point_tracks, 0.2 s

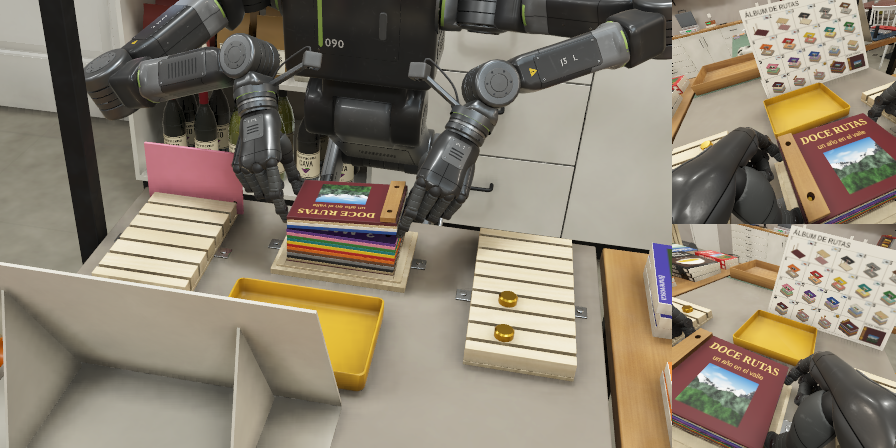R -66 -36 1268, 38 82 42, -22 52 -82, 41, tips 12 9 124, 14 87 125, 6 44 72, -10 40 64, -21 39 58. L 101 -14 1239, -44 70 56, 21 -52 82, 41, tips 12 -9 124, 13 -86 125, 6 -44 73, -10 -40 64, -22 -39 58. Camera 1531, 2 -84 -54
0: (257.3, 129.0, 1.218)
1: (296.5, 188.7, 1.293)
2: (285.6, 209.1, 1.243)
3: (0.012, 0.009, 0.124)
4: (0.014, 0.087, 0.125)
5: (0.006, 0.044, 0.072)
6: (-0.010, 0.040, 0.064)
7: (-0.021, 0.039, 0.058)
10: (446.3, 152.2, 1.171)
11: (407.3, 203.2, 1.264)
12: (401.3, 224.7, 1.213)
13: (0.012, -0.009, 0.124)
14: (0.013, -0.086, 0.125)
15: (0.006, -0.044, 0.073)
16: (-0.010, -0.040, 0.064)
17: (-0.022, -0.039, 0.058)

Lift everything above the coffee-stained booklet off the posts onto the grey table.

0: (253.5, 133.5, 1.223)
1: (292.9, 192.9, 1.298)
2: (282.3, 212.8, 1.249)
3: (0.015, 0.010, 0.124)
4: (0.016, 0.086, 0.126)
10: (449.0, 157.6, 1.176)
11: (410.0, 208.2, 1.268)
12: (403.9, 229.3, 1.218)
13: (0.015, -0.010, 0.124)
14: (0.015, -0.084, 0.126)
